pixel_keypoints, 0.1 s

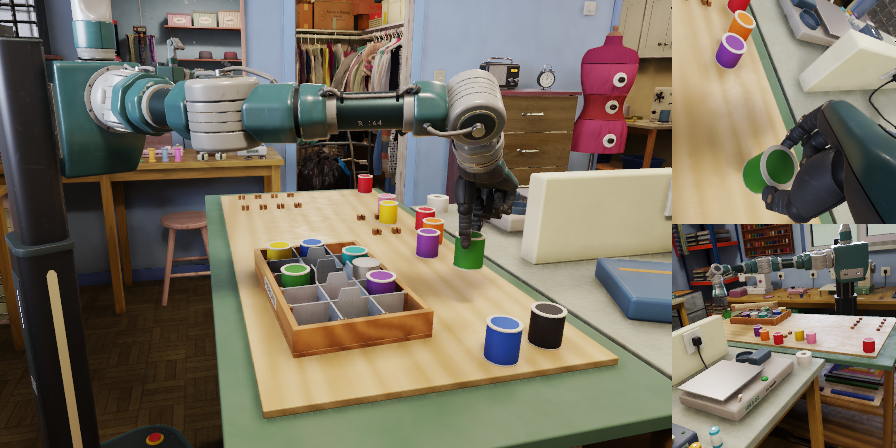R 206 16 780, -2 96 29, 51 -24 83, 24, tips 15 19 124, 15 74 125, 7 43 65, -10 41 58, -21 40 52. Base. Camera 369, 1 -96 -29

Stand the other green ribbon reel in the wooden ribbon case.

R617385464606510473613503458t501519496i502481496m500500499r500500499l500501499 B500500500
